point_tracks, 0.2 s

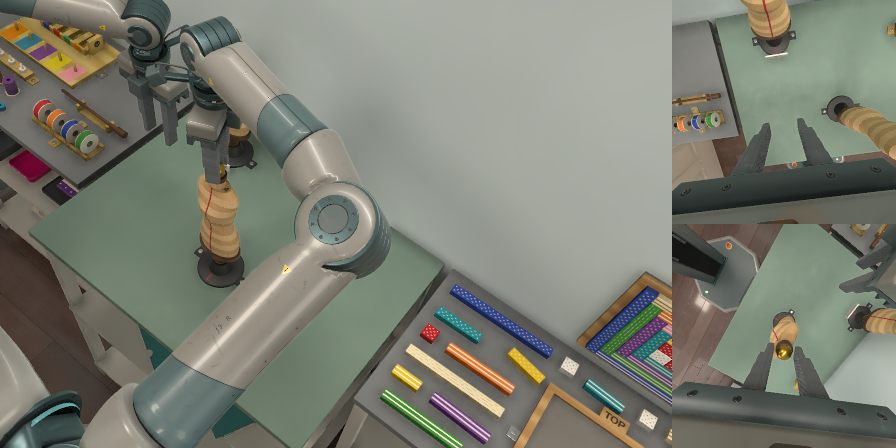R -204 -98 1101, -12 57 81, 21 -78 58, 35. L -345 -183 1260, -13 57 81, 79 55 -26, 47. Base. Camera 1199, 13 -57 -81
0: (213.9, 116.7, 1.004)
1: (210.9, 177.9, 1.085)
2: (221.0, 154.4, 1.117)
10: (153.2, 84.1, 1.163)
11: (171.9, 138.5, 1.251)
12: (147.4, 121.3, 1.269)
base: (0.000, 0.000, 0.000)

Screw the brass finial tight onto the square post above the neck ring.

0: (214.0, 116.4, 1.004)
1: (221.3, 177.4, 1.088)
2: (210.8, 154.1, 1.115)
10: (153.3, 84.2, 1.163)
11: (171.9, 138.6, 1.251)
12: (147.5, 121.3, 1.269)
